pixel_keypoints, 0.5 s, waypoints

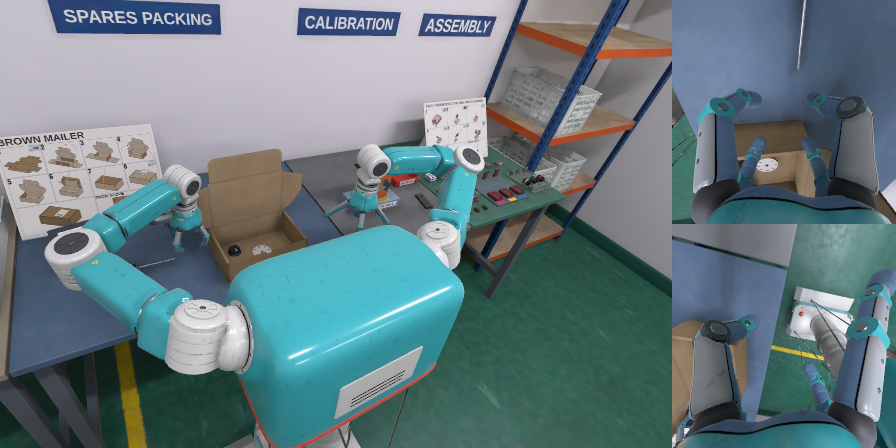R 63 -2 1108, -16 73 66, -5 66 -75, 71, tips 0 -42 123, 95 0 110, 0 42 123, -97 0 108. L -423 44 1090, -19 70 69, -95 -30 4, 67, tips 0 41 123, 40 0 123, 0 -40 123, -40 0 124. Base. Camera 1663, 14 -77 -63

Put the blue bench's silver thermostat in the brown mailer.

R529449500520482503520516497t500500500i502500498m500499500r500500500 L263493440260536442291552434t500501500i502500500m500498500r498500500 B500500500
